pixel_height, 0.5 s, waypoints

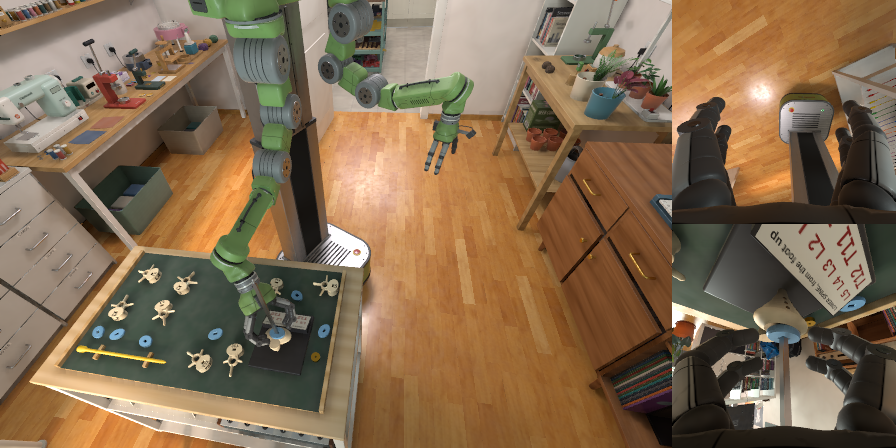R -199 780 345, 40 77 -50, 79 -1 61, 49, tips 18 -32 132, 18 32 133, -18 32 133, -18 -32 133. L 343 656 928, 0 100 0, -60 0 -80, 126, tips 18 74 147, 18 -74 147, -18 -74 147, -18 74 147. Base. Camera 877, -4 72 69, 100 6 0

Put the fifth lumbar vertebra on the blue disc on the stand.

R270323118500517499512t500493507i500506505m500506505r500494505 L440158221500500500500 B500500500
